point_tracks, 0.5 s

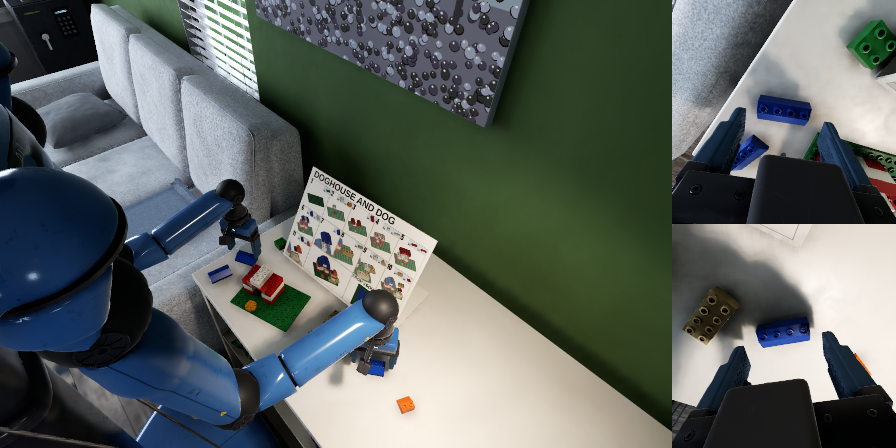R 89 324 968, 0 70 72, 98 13 -13, 79. L -277 74 1215, 0 69 72, 93 27 -26, 79. Base. Camera 978, 0 -70 -72
0: (375.5, 332.7, 0.882)
1: (351.7, 354.0, 0.974)
2: (392.7, 361.2, 0.961)
10: (236.3, 219.8, 1.129)
11: (257.7, 252.2, 1.203)
12: (229.2, 242.9, 1.228)
base: (0.000, 0.000, 0.000)

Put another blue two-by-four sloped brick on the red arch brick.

0: (375.5, 332.8, 0.882)
1: (351.7, 354.0, 0.974)
2: (392.7, 361.2, 0.961)
10: (236.9, 225.6, 1.143)
11: (258.1, 257.2, 1.217)
12: (229.8, 248.1, 1.242)
